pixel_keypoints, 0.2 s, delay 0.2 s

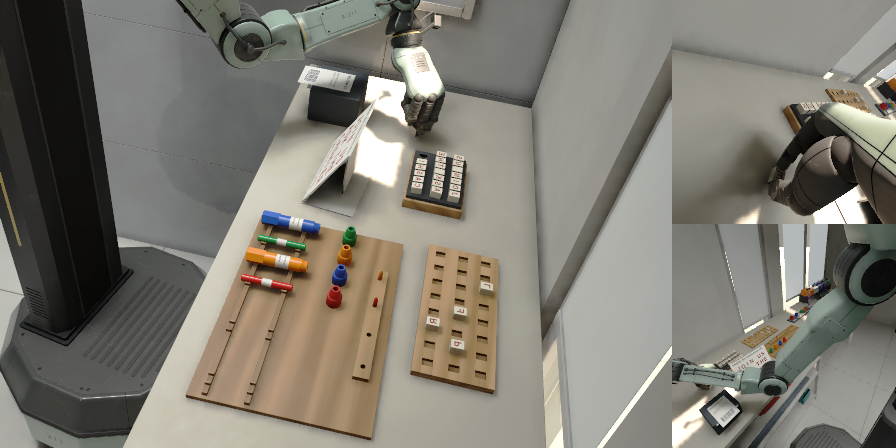R 175 -216 1427, -12 73 67, 44 64 -63, 4, tips 19 40 148, 22 73 150, 8 53 79, -13 49 71. Base. Camera 805, 11 -74 -67

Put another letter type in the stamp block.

R595254479580327479585333482t501511497i501489497m500501497r500501497 B500500500
